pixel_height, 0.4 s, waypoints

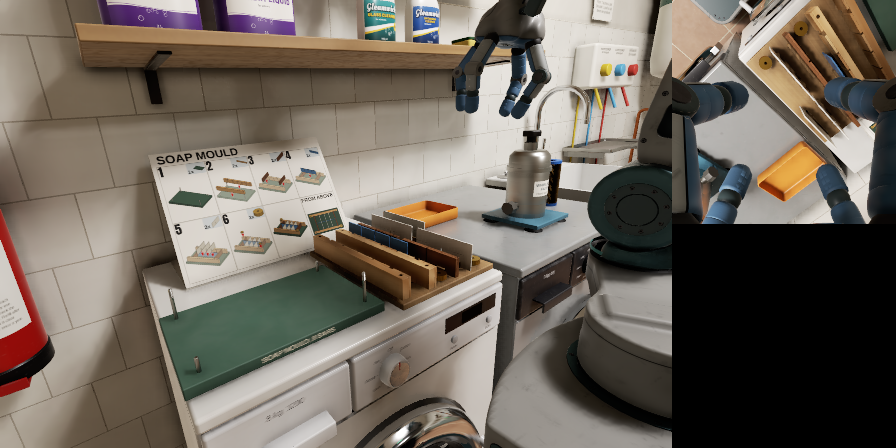R 271 7 652, -18 98 6, -60 -15 79, 86, tips 0 -50 158, 55 0 158, 0 55 158, -55 0 158. Base. Camera 327, -2 30 95, 100 7 0

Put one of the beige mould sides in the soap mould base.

R461120296498485489464t500518500i480500500m500480500r520500500 B500500500
